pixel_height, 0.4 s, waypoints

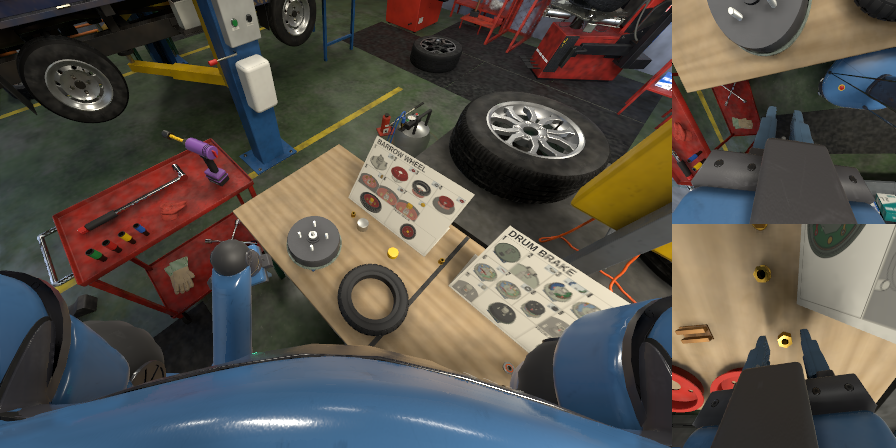R 718 835 -65, 0 100 -1, 59 1 81, 45. L -210 673 263, 2 97 25, 33 23 -91, 23. Base. Camera 892, 0 85 53, 100 0 0

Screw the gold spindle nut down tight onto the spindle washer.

R599406055500499499500 L263269219 B500500500
